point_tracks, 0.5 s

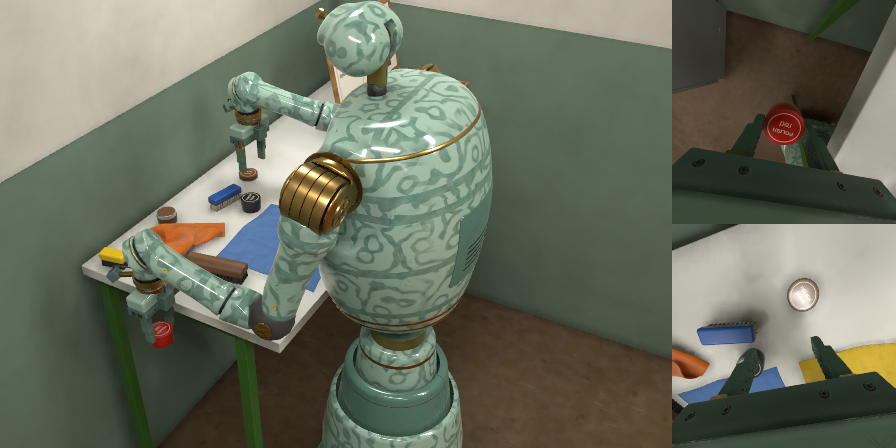R -226 -171 1970, 1 82 57, 52 -49 70, 73. L -383 227 1585, 1 82 57, 47 -50 72, 53. Base. Camera 1075, 0 -82 -57
0: (248.0, 119.7, 1.901)
1: (240.7, 167.3, 1.937)
2: (261.5, 152.6, 2.002)
10: (150.6, 284.4, 1.517)
11: (169.6, 317.2, 1.611)
12: (147.9, 337.6, 1.559)
base: (0.000, 0.000, 0.000)

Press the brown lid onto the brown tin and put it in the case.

0: (243.7, 118.0, 1.961)
1: (233.6, 162.8, 2.003)
2: (260.0, 151.3, 2.056)
10: (150.6, 284.5, 1.517)
11: (168.2, 318.6, 1.608)
12: (149.4, 336.1, 1.562)
